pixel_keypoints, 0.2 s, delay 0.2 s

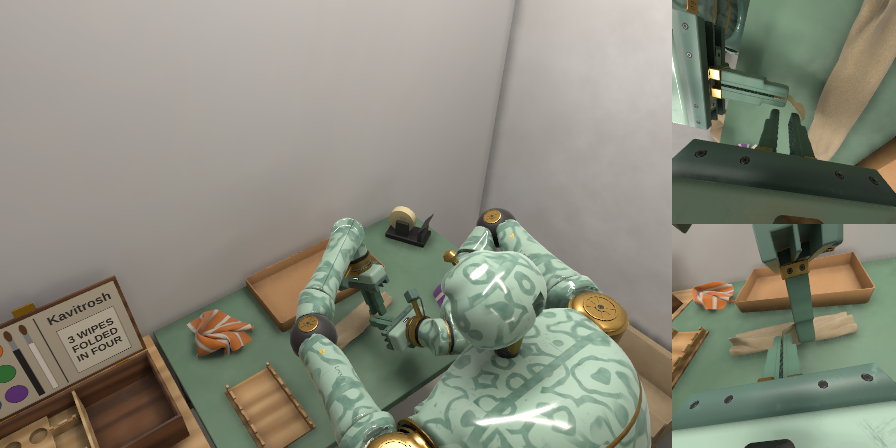R 97 234 1292, -65 -2 76, 67 -49 56, 2. L 103 209 1316, 37 87 34, -65 -2 76, 15. Base. Camera 1087, -4 -77 -64

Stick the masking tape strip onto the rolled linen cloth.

R577656500537646501541640498 L518564505532624503540626507 B500500500
